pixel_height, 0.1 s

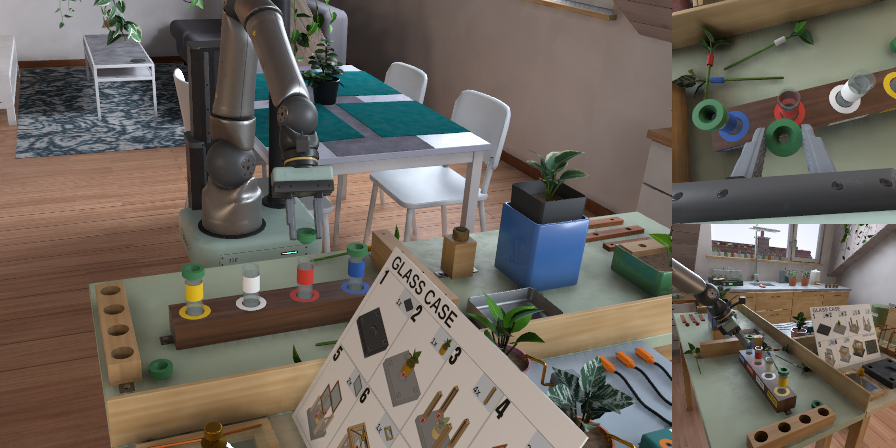R -34 562 1219, 11 82 -56, -98 0 -20, 37. Camera 711, 2 41 91, 100 -4 0

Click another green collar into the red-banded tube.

R302229157500500500490
